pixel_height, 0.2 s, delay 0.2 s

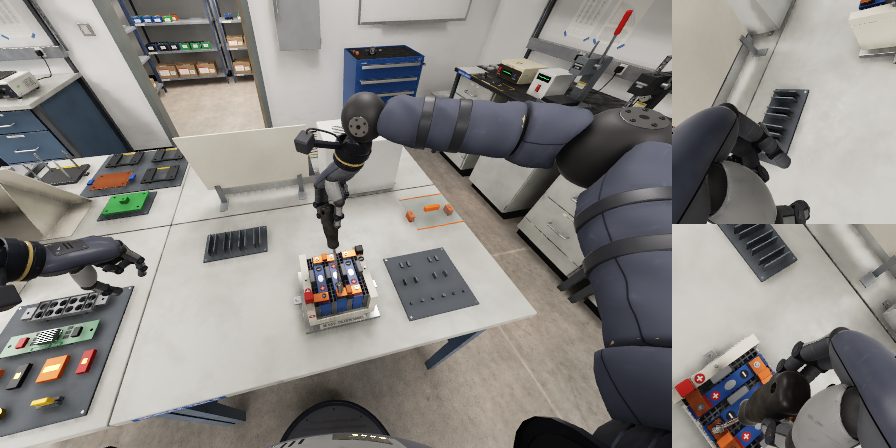R -7 381 357, 10 89 -45, -56 42 71, 22, tips 16 29 124, 24 69 125, 6 63 125, -10 43 56, -22 42 51. L -418 432 238, 0 100 0, -53 0 -85, 19, tips 15 -23 125, 16 -70 125, 6 -43 74, -10 -40 66, -21 -39 59. Base. Camera 674, 0 74 67, 100 0 0

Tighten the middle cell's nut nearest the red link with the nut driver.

R336226302515500505485t503520494i497483495m501499500r500499500l500500500 L127279243500500500499t500500500i500500500m500499500r500500500l500500500 B500500500
